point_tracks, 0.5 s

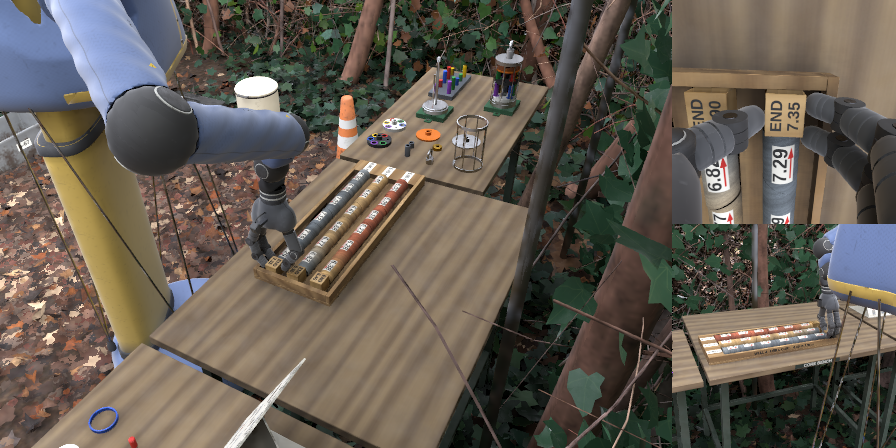R -144 88 1384, -2 82 57, -86 -31 41, 31, tips 0 -27 176, 15 26 178, -15 26 178. Base. Camera 953, -4 -79 -61
0: (273.3, 218.3, 1.315)
1: (284.0, 262.7, 1.373)
2: (266.8, 255.6, 1.395)
3: (0.000, -0.027, 0.176)
4: (0.015, 0.026, 0.178)
5: (-0.015, 0.026, 0.178)
base: (0.000, 0.000, 0.000)

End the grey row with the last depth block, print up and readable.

0: (271.3, 203.8, 1.290)
1: (283.2, 249.9, 1.348)
2: (264.1, 242.3, 1.371)
3: (0.000, -0.030, 0.176)
4: (0.015, 0.029, 0.178)
5: (-0.015, 0.029, 0.178)
